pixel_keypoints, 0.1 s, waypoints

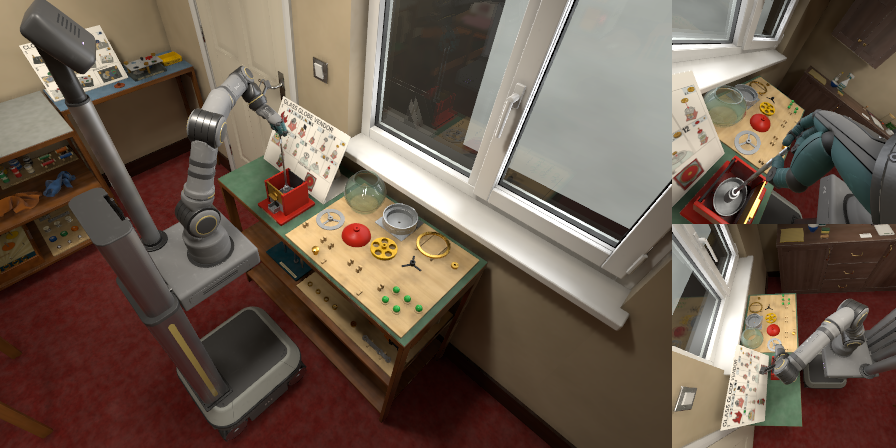R -193 -314 1339, 16 56 82, 68 53 -50, 9, tips 14 24 91, 14 55 92, 5 36 62. Base. Camera 1920, 0 -68 -74

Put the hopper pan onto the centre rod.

R437314484444352487451359483t500500500i500500500m500500499 B500501500
